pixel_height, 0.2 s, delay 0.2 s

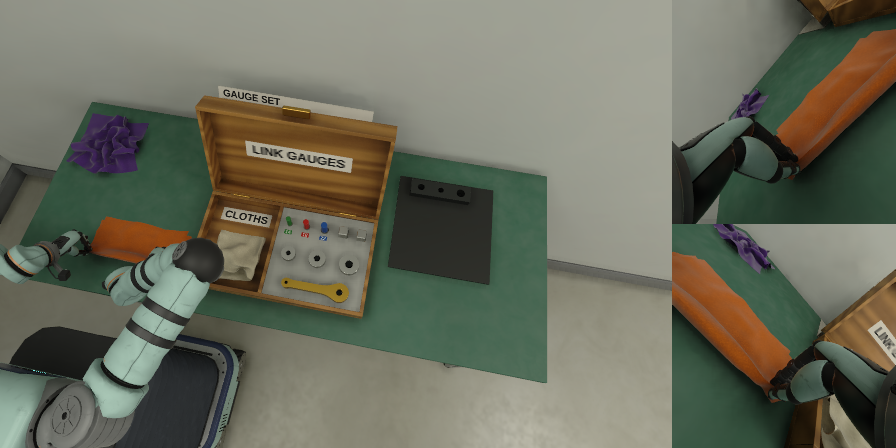R -475 1066 291, -1 100 0, 19 0 98, 0, tips 12 31 106, 18 41 105, 7 43 106. L -710 1065 337, 0 100 0, -19 0 -98, 0, tips 13 -31 105, 18 -40 105, 6 -41 106. Base. Camera 1107, 0 93 36, 100 0 0

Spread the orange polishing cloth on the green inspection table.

R165270031500500500500t503531486i497483491m497489494 L086254031500500500500t502473488i497516492m498509495 B500500500
